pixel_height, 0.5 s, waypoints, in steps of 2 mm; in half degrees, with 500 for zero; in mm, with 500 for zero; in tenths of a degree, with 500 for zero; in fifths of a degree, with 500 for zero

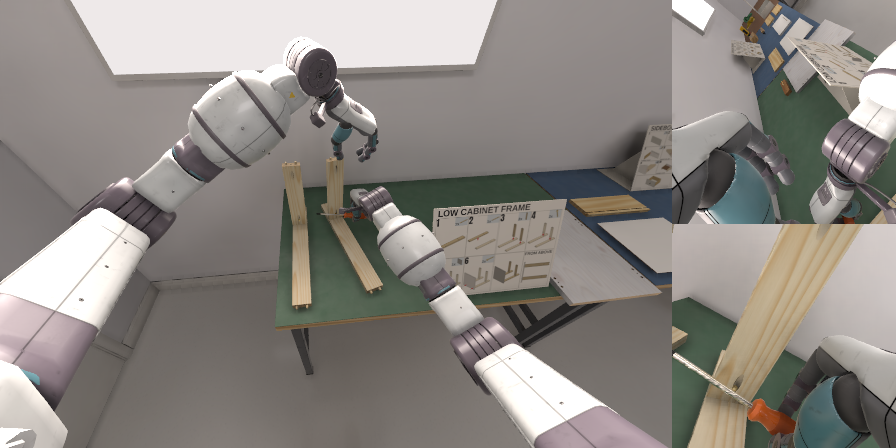R 74 666 697, -8 98 19, -6 -20 98, 7, tips 21 39 153, 24 77 155, 9 56 79. L 42 344 604, -12 95 30, -98 -5 -21, 39, tips 21 -28 153, 34 -88 155, 9 -87 154. Base. Head 2 46. Camera 1538, 0 72 70, 100 0 0

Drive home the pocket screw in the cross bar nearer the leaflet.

R353205474538491444493t503522493i504477492m500499501 L350153597500500500505t500503500i500497500m500497500 B500500500
